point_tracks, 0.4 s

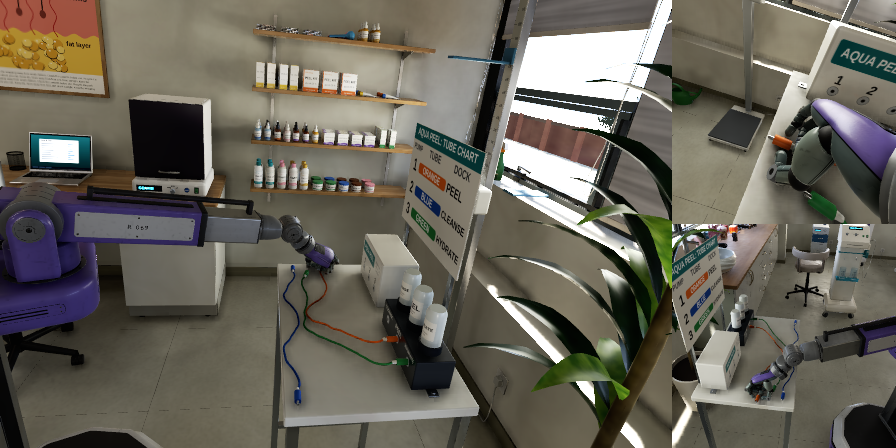R -50 149 1370, -11 69 71, 99 7 9, 10, tips 18 27 104, 18 68 105, 7 36 87, -9 32 79, -18 32 70. Base. Camera 1523, 9 -93 -37
0: (323.3, 244.0, 1.284)
1: (315.7, 267.1, 1.369)
2: (324.6, 267.7, 1.371)
3: (0.018, 0.027, 0.104)
4: (0.018, 0.068, 0.105)
5: (0.007, 0.036, 0.087)
6: (-0.009, 0.032, 0.079)
7: (-0.018, 0.032, 0.070)
base: (0.000, 0.000, 0.000)

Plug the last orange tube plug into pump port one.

0: (323.2, 244.7, 1.285)
1: (316.6, 267.8, 1.370)
2: (323.6, 268.2, 1.372)
3: (0.018, 0.032, 0.104)
4: (0.018, 0.064, 0.105)
5: (0.006, 0.036, 0.087)
6: (-0.009, 0.032, 0.078)
7: (-0.018, 0.033, 0.070)
